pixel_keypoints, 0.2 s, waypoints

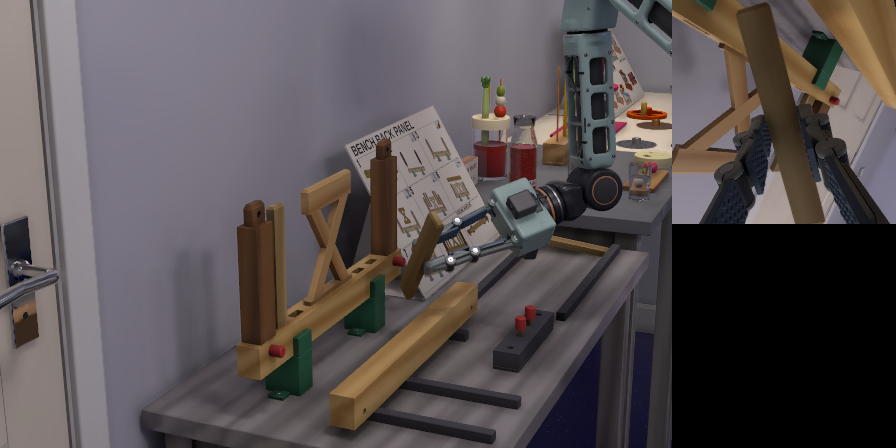R 141 43 1656, -91 35 -22, 42 78 -46, 27. Base. Camera 1419, -2 -96 -28

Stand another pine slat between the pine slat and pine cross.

R652509478575535480579551486 B500500500
